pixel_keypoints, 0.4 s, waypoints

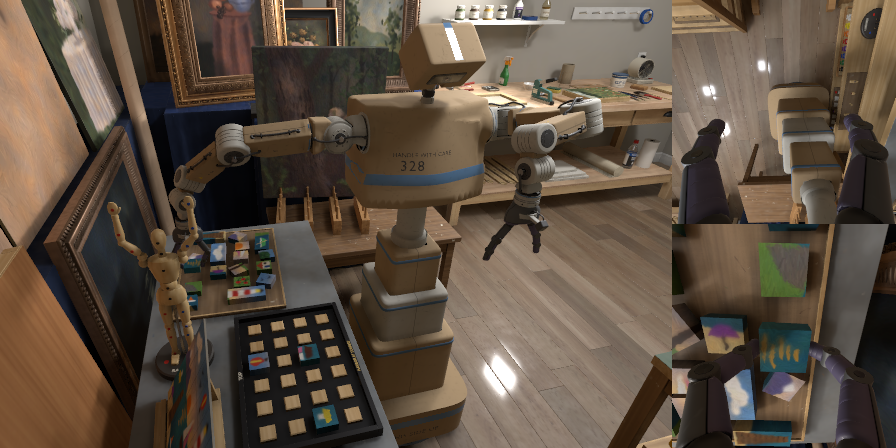R -476 133 1421, -3 87 49, -98 7 -18, 46, tips 0 -31 146, 0 31 146. L 465 74 1130, -2 86 51, -97 11 -23, 126, tips 0 75 146, 0 -74 147. Base. Camera 1648, 2 -86 -50

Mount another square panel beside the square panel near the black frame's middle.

R367525454379574448365569465t500510498i500487497 L685481500649546500698535500 B500500500
